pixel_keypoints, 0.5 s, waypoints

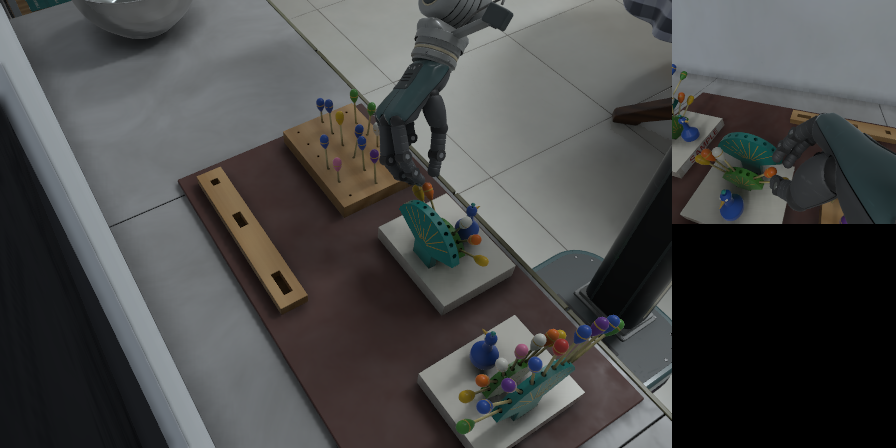R 115 -69 797, 24 92 32, -87 35 -34, 14, tips 14 33 124, 24 61 125, 6 63 125, -10 41 60, -21 40 54. Base. Camera 1585, 0 -62 -79

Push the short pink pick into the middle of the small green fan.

R515263481532376536505384544t501499501i500501500m500500500r500499506l500500504 B500500500
